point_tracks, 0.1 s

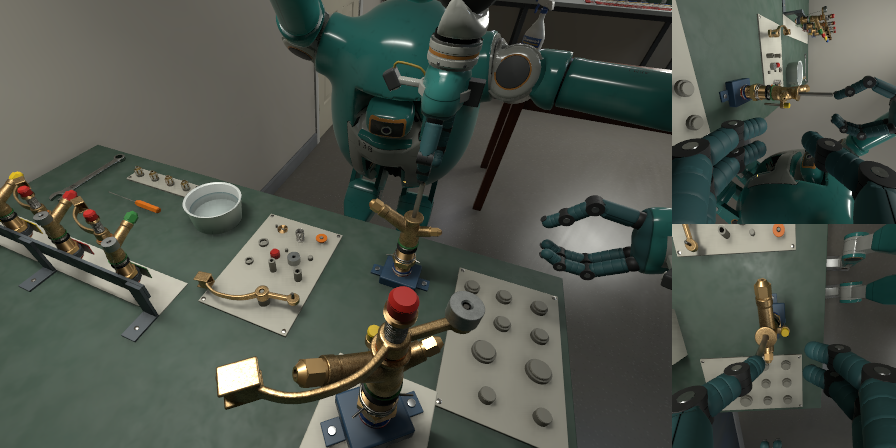R 138 -91 520, -2 72 69, 38 -63 67, 33, tips 0 -25 145, 12 26 146, -12 24 147. L 307 18 480, -86 -3 52, -26 -84 -48, 30, tips 0 24 145, 12 -23 146, -12 -23 146. Base. Camera 537, 2 -73 -69
0: (444.7, 84.1, 0.437)
1: (422.1, 172.6, 0.502)
2: (429.3, 154.5, 0.538)
3: (0.000, -0.025, 0.145)
4: (0.012, 0.026, 0.146)
5: (-0.012, 0.024, 0.147)
10: (668.9, 240.9, 0.418)
11: (553.8, 220.7, 0.468)
12: (552.0, 249.9, 0.492)
13: (0.000, 0.024, 0.145)
14: (0.012, -0.023, 0.146)
15: (-0.012, -0.023, 0.146)
base: (0.000, 0.000, 0.000)

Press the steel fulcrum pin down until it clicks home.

0: (442.6, 93.6, 0.445)
1: (420.5, 179.4, 0.510)
2: (427.7, 160.9, 0.546)
3: (0.000, -0.026, 0.145)
4: (0.012, 0.025, 0.147)
5: (-0.012, 0.024, 0.146)
10: (668.8, 241.0, 0.418)
11: (553.7, 220.7, 0.468)
12: (551.9, 250.0, 0.493)
